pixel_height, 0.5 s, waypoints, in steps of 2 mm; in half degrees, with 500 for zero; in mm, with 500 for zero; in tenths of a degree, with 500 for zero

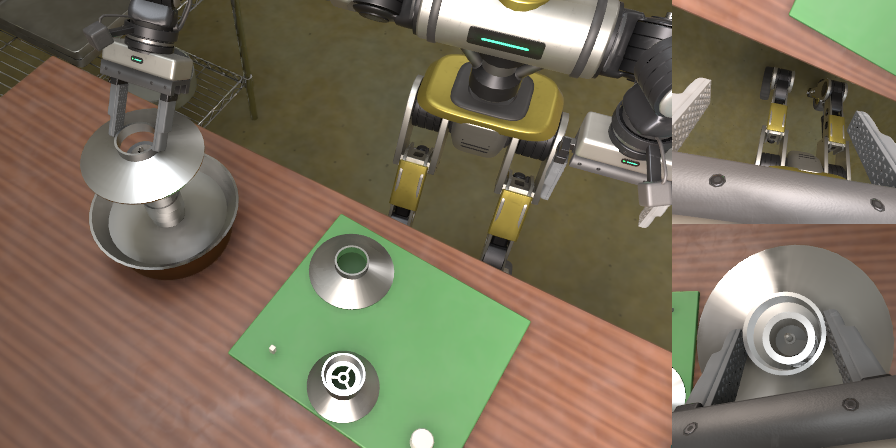R -280 637 560, -24 79 -57, -92 -1 38, 61. L 326 607 423, 0 100 0, -94 0 35, 110. Base. Camera 1745, 0 84 54, 100 0 0

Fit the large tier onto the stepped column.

R149162523500500500491 L596201569 B500500500
